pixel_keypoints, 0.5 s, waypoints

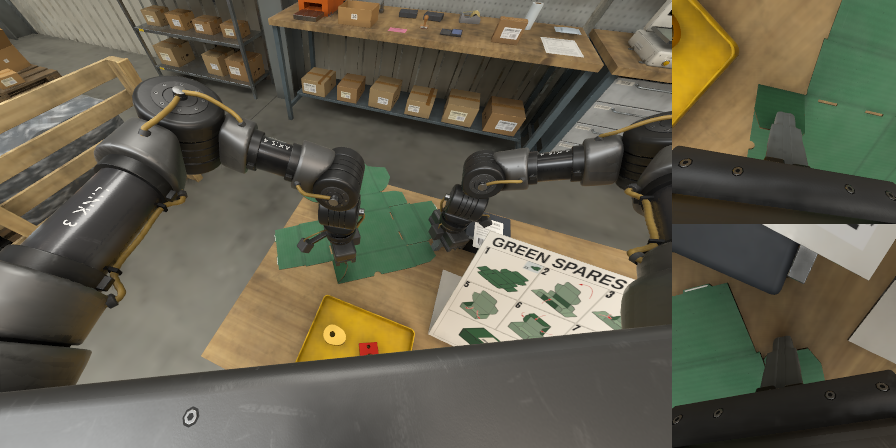R 305 69 717, 2 57 82, 23 80 -56, 0. L 11 89 626, 2 57 82, -23 -80 56, 0. Base. Head -5 55. Camera 639, 0 -57 -82

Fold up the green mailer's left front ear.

R613500503597529503600537503 L515524573514549565517561560 B500500500 E504499
